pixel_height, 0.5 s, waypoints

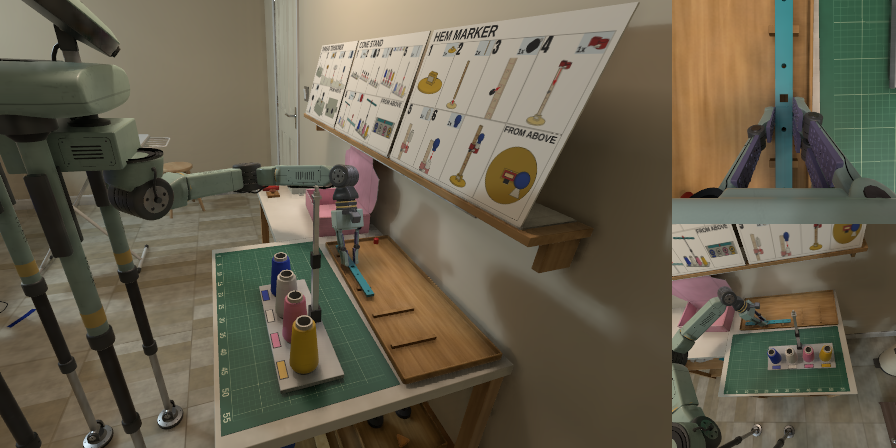R 63 516 847, 11 93 -36, -95 0 -30, 21. Base. Camera 549, 2 43 90, 100 -4 0

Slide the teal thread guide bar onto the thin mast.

R347221196526472476479 B500500500
